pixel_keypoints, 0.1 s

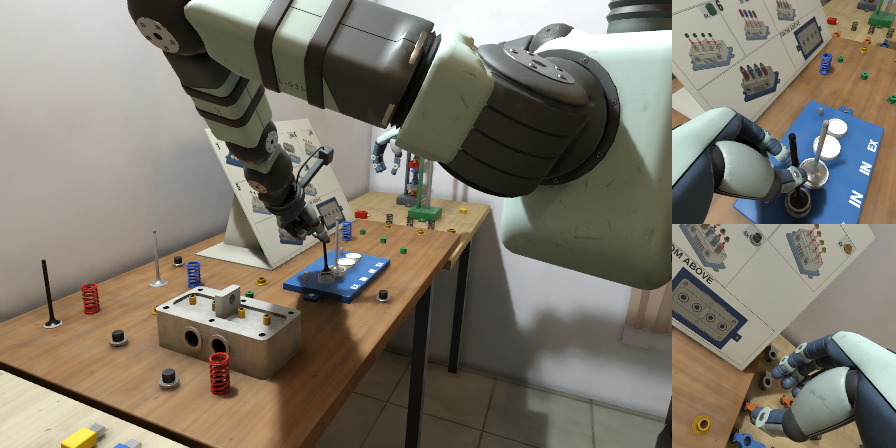R 127 -138 1210, -3 96 27, -78 -19 59, 30, tips 13 18 105, 18 61 105, 3 61 105, -10 61 102. L -24 23 848, 64 66 39, 48 5 -87, 0, tips 13 -34 104, 13 -49 105, 5 -37 60, -8 -34 53. Base. Camera 350, 3 -96 -27

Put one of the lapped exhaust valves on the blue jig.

R552344500557419502542415498t500500500i500500500m500500500r500501500 L440453502t500497499i500502499m500500500r500500500 B500500500
